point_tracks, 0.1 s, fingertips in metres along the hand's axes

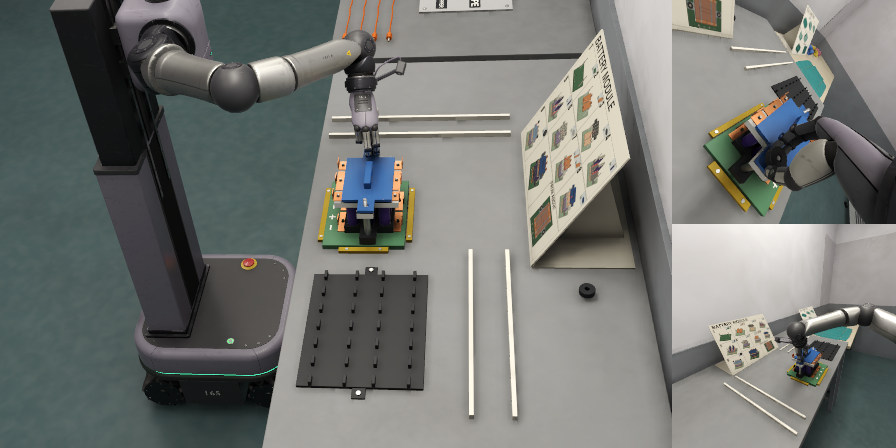R 74 -158 1879, 9 74 67, 0 67 -74, 21, tips 10 21 104, 20 54 105, 5 56 105, -8 36 47. Base. Camera 1263, -9 -74 -67
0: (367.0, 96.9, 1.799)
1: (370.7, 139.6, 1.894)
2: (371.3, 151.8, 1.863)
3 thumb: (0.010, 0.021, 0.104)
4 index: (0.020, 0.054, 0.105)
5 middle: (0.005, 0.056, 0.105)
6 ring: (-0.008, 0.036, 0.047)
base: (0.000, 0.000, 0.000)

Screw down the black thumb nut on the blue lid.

0: (366.6, 97.5, 1.798)
1: (370.1, 142.4, 1.887)
2: (370.4, 150.0, 1.868)
3 thumb: (0.015, 0.043, 0.098)
4 index: (0.018, 0.047, 0.103)
5 middle: (0.005, 0.048, 0.101)
